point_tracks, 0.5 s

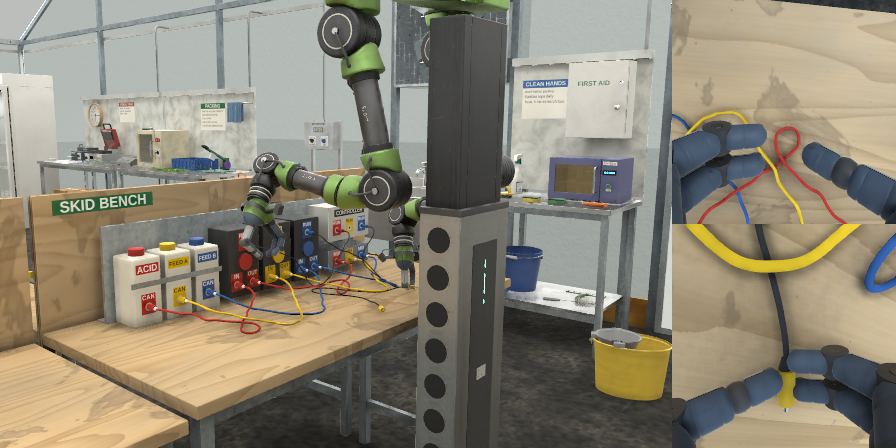R 231 209 2030, 15 93 34, 21 -37 91, 4, tips 0 -9 126, 12 11 130, -12 12 130. L -178 86 1630, 19 98 -1, -66 12 -74, 24, tips 0 21 130, 12 -20 130, -12 -20 130. Base. Camera 546, 0 -99 -16
0: (403.3, 254.2, 1.990)
1: (407.1, 290.2, 2.020)
2: (407.9, 286.8, 2.041)
3: (0.000, -0.009, 0.126)
4: (0.012, 0.011, 0.130)
5: (-0.012, 0.012, 0.130)
10: (256.5, 210.6, 1.631)
11: (259.0, 258.0, 1.614)
12: (271.7, 255.3, 1.646)
13: (0.000, 0.021, 0.130)
14: (0.012, -0.020, 0.130)
15: (-0.012, -0.020, 0.130)
base: (0.000, 0.000, 0.000)

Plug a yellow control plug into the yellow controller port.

0: (404.9, 239.6, 2.064)
1: (418.6, 271.6, 2.094)
2: (418.4, 268.8, 2.112)
3: (0.000, 0.003, 0.119)
4: (0.012, -0.001, 0.123)
5: (-0.012, -0.001, 0.123)
10: (256.3, 210.7, 1.632)
11: (258.8, 258.1, 1.614)
12: (271.5, 255.3, 1.646)
13: (0.000, 0.021, 0.129)
15: (-0.012, -0.021, 0.131)
